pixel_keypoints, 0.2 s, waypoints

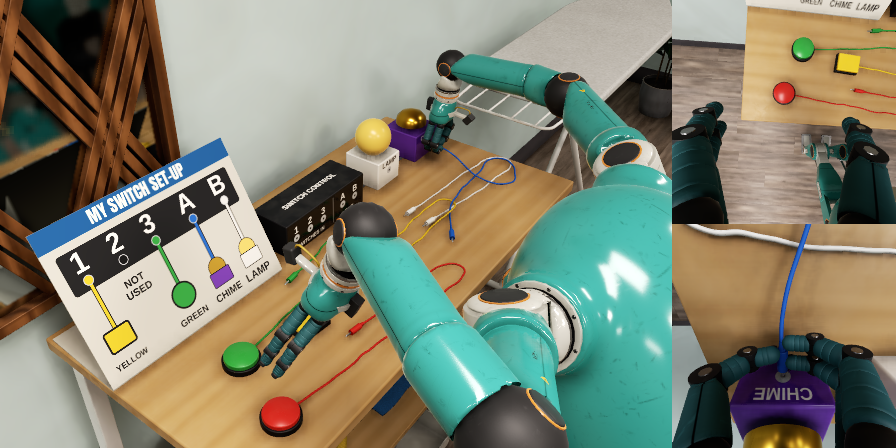R 261 -195 1792, -6 77 63, -57 49 -65, 3, tips 0 -13 129, 12 7 130, -12 8 131. L -39 151 975, -31 60 73, 60 -47 64, 126, tips 0 75 145, 12 -74 147, -12 -74 147. Base. Camera 1725, -1 -80 -60

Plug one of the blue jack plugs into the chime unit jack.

R604324502598383500596387503t500514490i500488493m500487492 L498591500 B500500500
